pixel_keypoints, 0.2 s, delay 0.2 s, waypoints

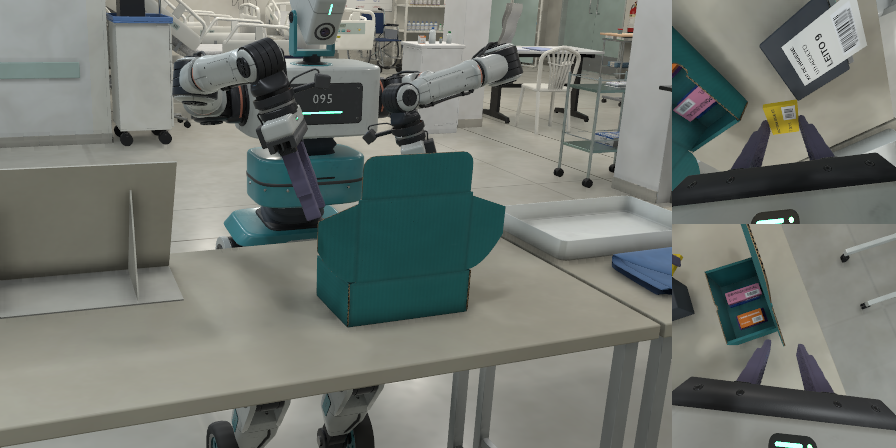R -37 -29 1368, 33 90 27, -10 32 -94, 48. L 203 -22 1738, 27 92 27, 9 -30 95, 53. Base. Camera 607, 3 -96 -29

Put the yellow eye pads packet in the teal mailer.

R453375499480463500475481500 L569420459593501432574509443 B500500500
